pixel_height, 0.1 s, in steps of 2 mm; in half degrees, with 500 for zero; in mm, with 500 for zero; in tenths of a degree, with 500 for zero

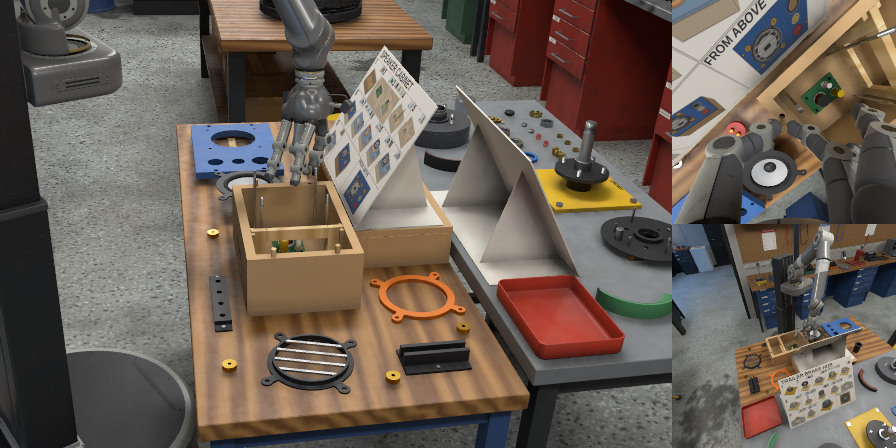R -24 723 1635, 3 99 -13, -55 -9 -83, 4, tips 0 -15 175, 30 96 176, 0 13 178, -30 103 174. Base. Camera 1694, 2 47 88, 100 -5 0

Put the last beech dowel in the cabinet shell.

R309163485500501500496t500510496i500500500m500483492r500506497 B500500500
